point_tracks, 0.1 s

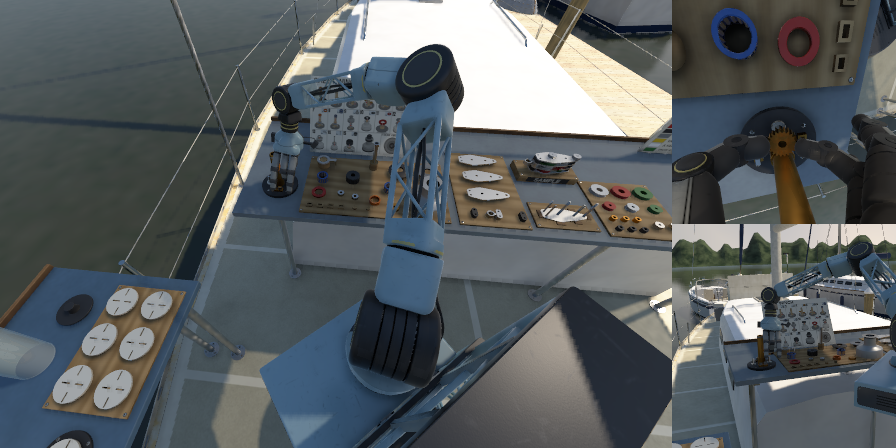R -178 -194 1047, -11 73 67, -19 65 -74, 28, tips 0 -29 158, 30 95 176, 0 23 160, -30 95 176. Base. Camera 770, 0 -61 -79
0: (288.5, 143.5, 0.967)
1: (290.5, 169.3, 1.065)
2: (286.6, 175.8, 1.030)
3: (0.000, -0.029, 0.158)
4: (0.030, 0.095, 0.176)
5: (0.000, 0.023, 0.160)
6: (-0.030, 0.095, 0.176)
base: (0.000, 0.000, 0.000)

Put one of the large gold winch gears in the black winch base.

0: (288.1, 143.8, 0.965)
1: (289.7, 170.2, 1.060)
2: (287.0, 174.9, 1.035)
3: (0.000, -0.022, 0.155)
4: (0.030, 0.096, 0.176)
5: (0.000, 0.013, 0.155)
